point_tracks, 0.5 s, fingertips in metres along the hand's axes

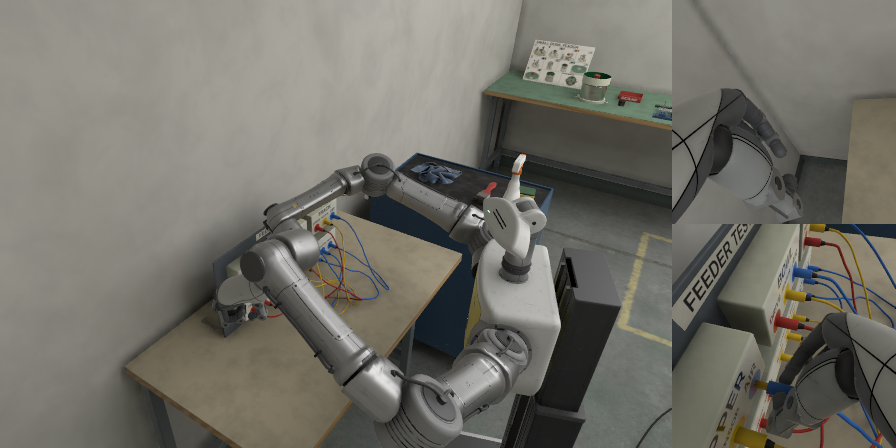R -189 144 1562, -58 66 48, 54 -13 83, 2, tips 18 38 122, 19 63 124, 7 48 67, -11 47 60. L -187 189 1010, -1 73 68, 100 -2 5, 10, tips 17 -32 122, 18 -70 124, 7 -47 80, -11 -43 71. Base. Camera 1171, 1 -84 -54
0: (295.1, 244.7, 1.504)
1: (272.0, 270.1, 1.553)
2: (276.5, 268.6, 1.571)
3 thumb: (0.018, 0.038, 0.122)
4 index: (0.019, 0.063, 0.124)
5 middle: (0.007, 0.048, 0.067)
6 ring: (-0.011, 0.047, 0.060)
10: (234.6, 278.3, 0.928)
11: (249.4, 317.2, 1.010)
12: (234.3, 317.6, 1.009)
13 thumb: (0.017, -0.032, 0.122)
14 index: (0.018, -0.070, 0.124)
15 middle: (0.007, -0.047, 0.080)
16 ring: (-0.011, -0.043, 0.071)
base: (0.000, 0.000, 0.000)

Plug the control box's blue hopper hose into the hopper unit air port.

0: (294.6, 244.6, 1.505)
1: (271.7, 269.9, 1.555)
2: (275.8, 268.6, 1.571)
3 thumb: (0.017, 0.044, 0.120)
4 index: (0.020, 0.057, 0.121)
10: (234.6, 278.3, 0.928)
11: (249.3, 317.3, 1.010)
12: (234.2, 317.7, 1.009)
13 thumb: (0.016, -0.032, 0.122)
14 index: (0.018, -0.069, 0.124)
15 middle: (0.007, -0.047, 0.081)
16 ring: (-0.011, -0.044, 0.072)
